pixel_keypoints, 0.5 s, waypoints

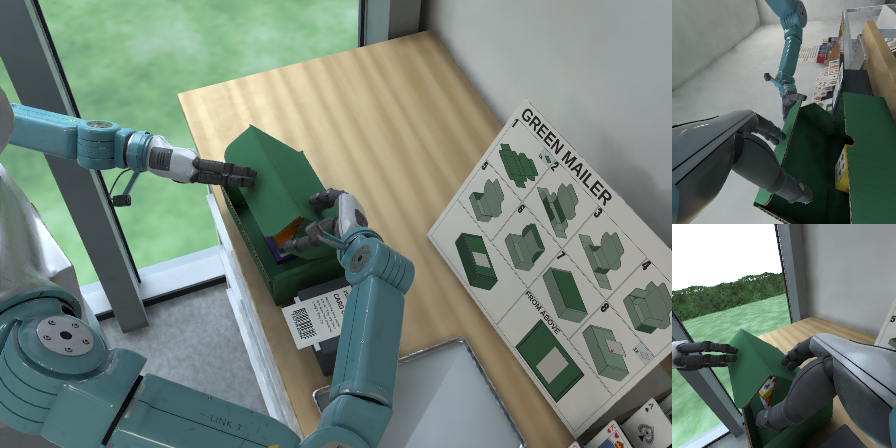R -46 -1 1175, -71 12 69, 42 -72 56, 75, tips 15 2 125, 21 92 126, 4 93 125. L -165 -75 1248, 85 14 51, -50 -10 86, 79, tips 15 -2 126, 20 -96 127, 4 -97 125. Base. Camera 1908, -1 -62 -79

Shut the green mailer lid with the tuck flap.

R522490496448548491481466502t500488500i500512500m500512500 L336401487385457486414446496t500496499i501504500m500504500 B500500500
